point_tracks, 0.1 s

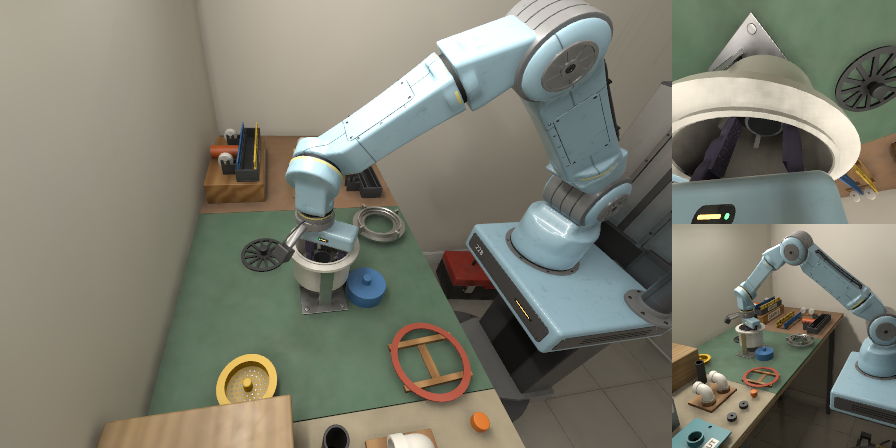R -45 60 594, -8 75 65, -95 -26 17, 50. Camera 513, 8 -75 -65
0: (314.5, 205.6, 0.515)
1: (329.0, 258.6, 0.588)
2: (295.6, 248.8, 0.600)

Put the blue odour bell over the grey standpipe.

0: (314.9, 200.0, 0.507)
1: (329.4, 254.4, 0.580)
2: (295.6, 244.6, 0.592)
